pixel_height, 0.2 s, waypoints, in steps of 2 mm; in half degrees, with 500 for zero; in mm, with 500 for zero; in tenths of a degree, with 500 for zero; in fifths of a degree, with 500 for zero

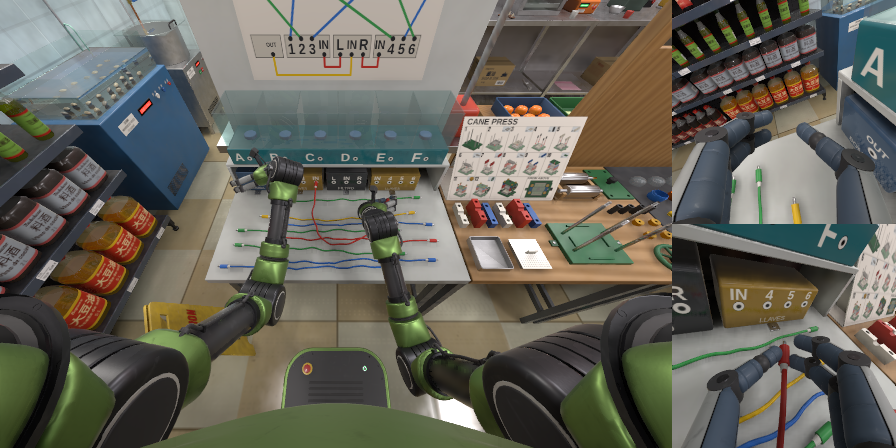R 179 612 529, 54 41 74, 84 -37 -40, 8, tips 0 -11 146, 12 19 147, -12 10 145. L -322 537 542, -91 41 7, 23 37 90, 26, tips 0 22 146, 12 -21 147, -12 -21 147. Base. Head 0 55. Camera 1503, 0 82 57, 100 0 0

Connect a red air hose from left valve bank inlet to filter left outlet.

R385197455500491500492t500514494i500500500m500481491 L239182483500501500501t500500500i500500500m500500500 B501500500 E499500
